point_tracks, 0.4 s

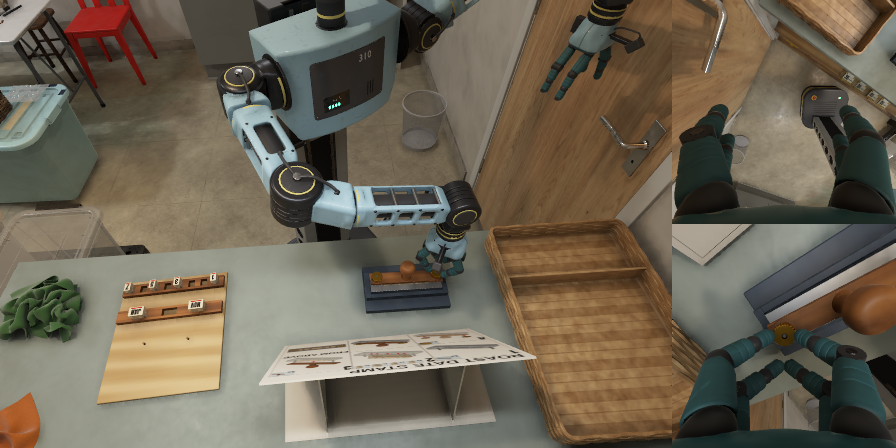R 241 95 899, 5 60 80, -90 -32 29, 19, tips 19 -17 130, 19 18 130, -19 7 127, -19 -7 127. L 530 -323 862, 4 60 80, -84 46 -30, 112, tips 19 66 131, 19 -66 131, -19 -66 131, -19 66 131. Base. Camera 863, -5 -60 -80
0: (447.8, 233.9, 0.804)
1: (446.5, 266.5, 0.894)
2: (430.1, 260.8, 0.905)
3: (0.019, -0.017, 0.130)
4: (0.019, 0.018, 0.130)
5: (-0.019, 0.007, 0.127)
6: (-0.019, -0.007, 0.127)
10: (598.3, 24.8, 0.767)
11: (552.0, 89.5, 0.842)
12: (590.2, 69.1, 0.882)
13: (0.019, 0.066, 0.131)
14: (0.019, -0.066, 0.131)
15: (-0.019, -0.066, 0.131)
16: (-0.019, 0.066, 0.131)
base: (0.000, 0.000, 0.000)

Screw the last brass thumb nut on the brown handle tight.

0: (453.8, 239.4, 0.796)
1: (444.8, 273.9, 0.883)
2: (442.5, 264.8, 0.898)
3: (0.019, -0.011, 0.128)
4: (0.019, 0.005, 0.126)
5: (-0.019, 0.006, 0.127)
6: (-0.019, -0.006, 0.127)
10: (598.3, 24.9, 0.767)
11: (552.0, 89.6, 0.843)
12: (590.2, 69.2, 0.882)
